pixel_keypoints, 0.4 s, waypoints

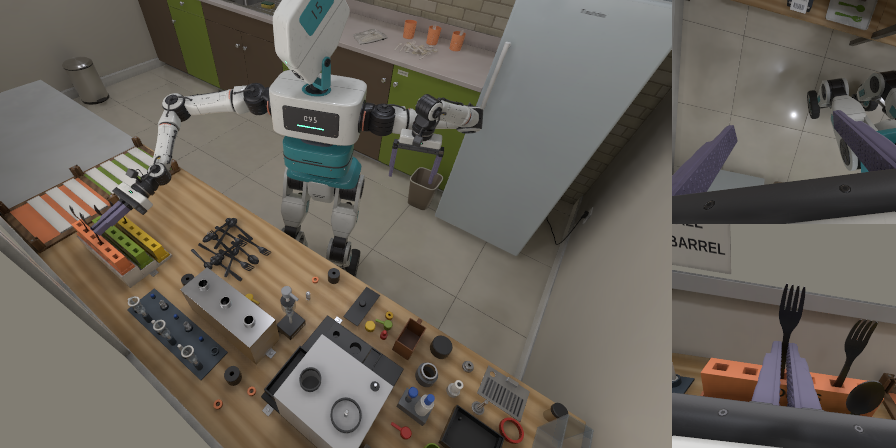R -759 18 1064, -57 74 -36, -82 -46 36, 8. L 262 -169 1171, -4 66 75, -97 -20 13, 128. Base. Camera 1016, 4 -66 -75

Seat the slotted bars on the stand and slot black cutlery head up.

R295475517268516519265513516 B500500500
